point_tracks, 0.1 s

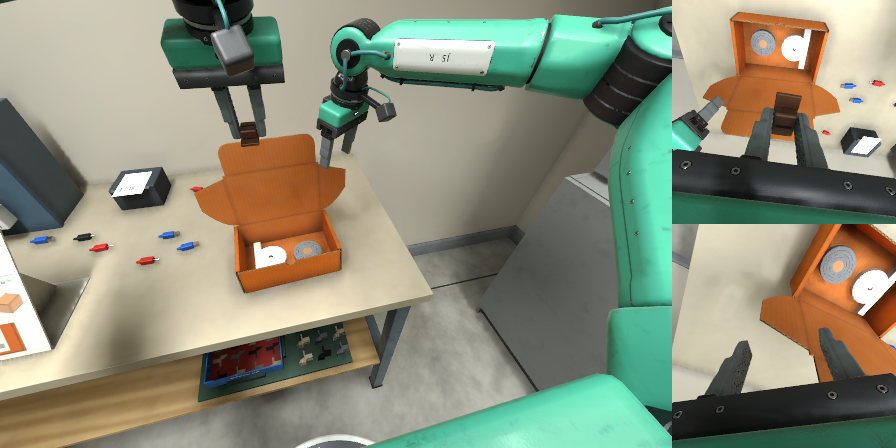R 0 -154 592, -17 63 76, -59 55 -59, 71. L -121 -134 368, -6 50 86, -98 14 -16, 23. Base. Camera 528, 0 -73 -69
0: (345.9, 100.2, 0.501)
1: (346.7, 145.4, 0.619)
2: (322.6, 162.0, 0.565)
10: (220.4, 26.7, 0.265)
11: (230.7, 126.9, 0.365)
12: (262.9, 124.2, 0.372)
base: (0.000, 0.000, 0.000)

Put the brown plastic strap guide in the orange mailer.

0: (346.6, 100.8, 0.504)
1: (347.3, 145.8, 0.622)
2: (323.3, 162.2, 0.568)
10: (264.2, 45.6, 0.309)
11: (263.6, 130.4, 0.409)
12: (287.9, 127.8, 0.416)
